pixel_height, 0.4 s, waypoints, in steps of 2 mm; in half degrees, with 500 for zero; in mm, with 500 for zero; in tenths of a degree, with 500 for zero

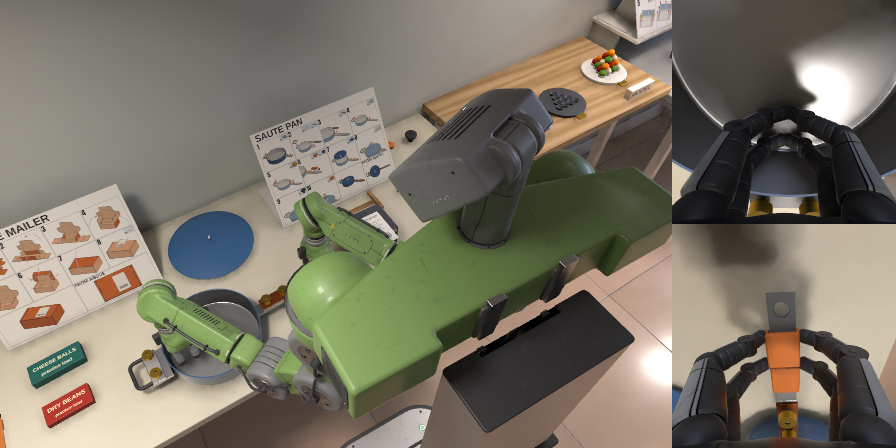R -85 1165 800, 0 100 0, 51 0 -86, 31, tips 18 -25 146, 18 22 145, -18 23 145, -18 -24 146. L -421 1204 588, 0 100 0, 55 0 -83, 0, tips 19 9 145, 18 0 144, -18 -3 145, -18 6 145. Base. Camera 2041, -3 77 64, 100 3 0

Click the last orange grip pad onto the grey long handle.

R319273433500501500485t500531486i500458477m500457476r500545475 L187353411500500500500t500469481i500536470m500540469r500459469 B500500500
